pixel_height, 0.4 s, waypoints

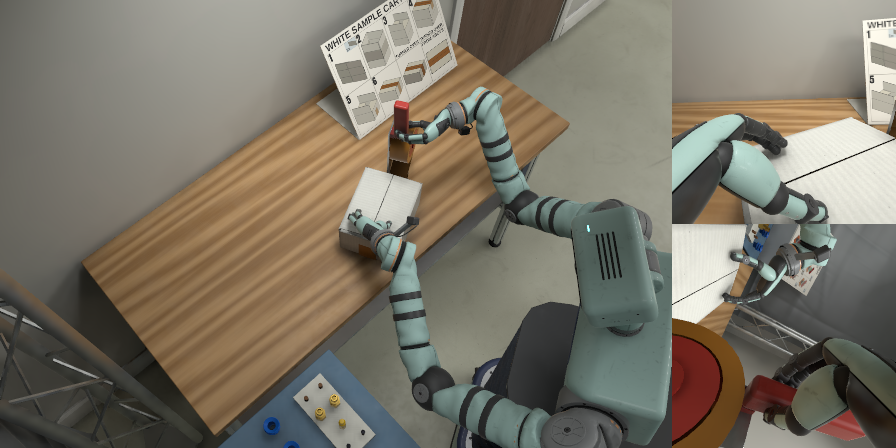R 119 1170 918, -91 27 30, -36 -21 -91, 16, tips 9 23 104, 20 49 105, 4 54 107. L 46 1305 750, 20 73 65, 92 9 -39, 67, tips 18 0 105, 17 -80 106, 5 -79 105. Base. Camera 1419, -3 87 49, 100 4 0

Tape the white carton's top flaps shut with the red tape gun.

R400133250485500507486t512535484i496479490m500485493 L372219110499500499501t495500500i500499500m498499499 B500500500
